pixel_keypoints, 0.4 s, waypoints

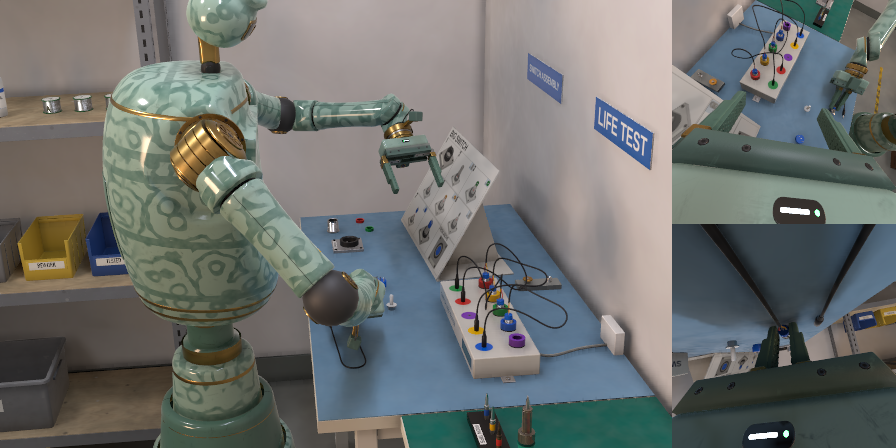R 32 204 1946, -9 34 94, -99 10 -13, 15. L 188 -92 2054, 27 84 -46, -95 15 -29, 100. Base. Camera 898, -4 -93 -35

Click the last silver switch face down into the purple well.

R545541476539591467531593466 L564377500 B500500500
